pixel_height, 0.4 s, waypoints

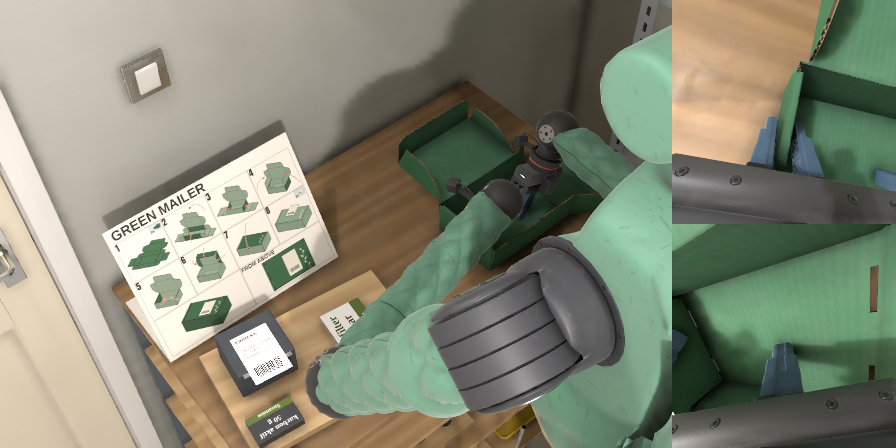R 304 1499 1316, -33 91 -25, 71 42 56, 0. L 165 1473 1249, -31 86 40, 78 -1 62, 18. Base. Camera 1515, -5 75 66, 100 7 0

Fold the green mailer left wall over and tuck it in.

R520214007500499498501 L455232033504499504499 B500500501
